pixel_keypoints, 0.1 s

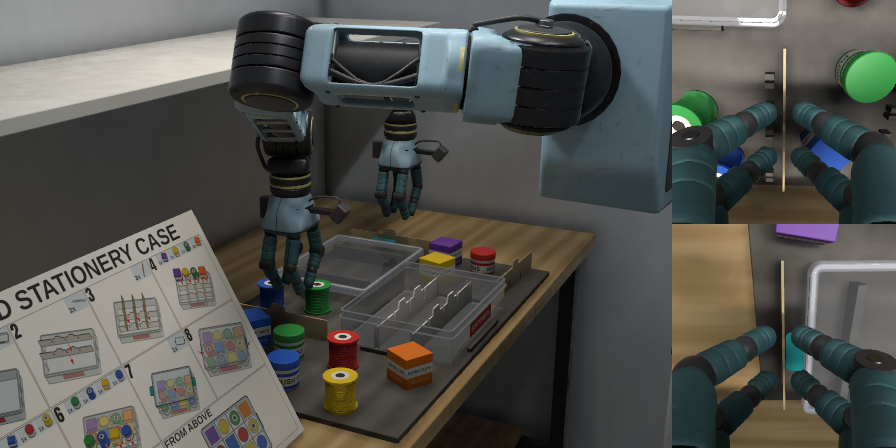R 117 -29 1712, 0 96 30, -47 26 -84, 9, tips 19 -13 131, 19 13 131, -19 13 131, -19 -13 131. L -63 83 1360, 1 95 30, -45 27 -85, 10, tips 19 13 131, 19 -13 131, -19 -13 131, -19 13 131. Base. Camera 580, -1 -95 -30

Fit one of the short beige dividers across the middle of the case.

R563389501t500500500i500500500m500500500r500500500 L454465500451588499463576501t500500500i500500500m500500500r500500501 B500500500
